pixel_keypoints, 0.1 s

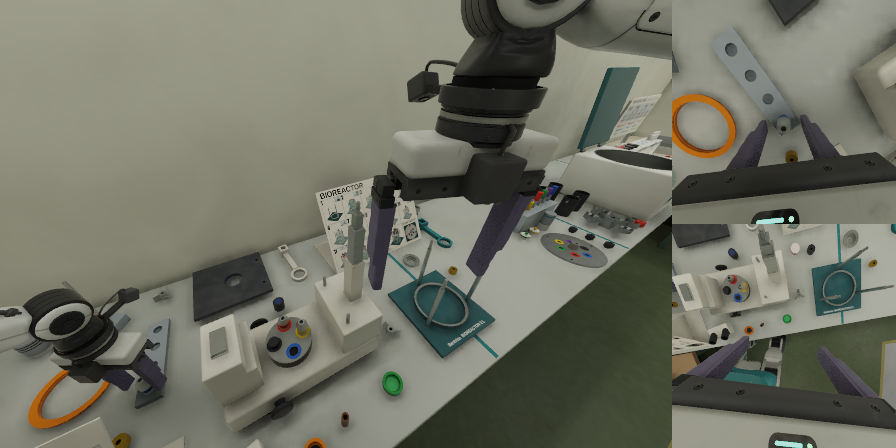R 118 59 287, 0 82 58, 99 -9 13, 128. L -423 347 491, 0 82 58, 100 -1 1, 62. Base. Head -9 35. Camera 1374, 0 -82 -58

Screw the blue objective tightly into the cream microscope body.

R619438500 L280700517324737515297737515
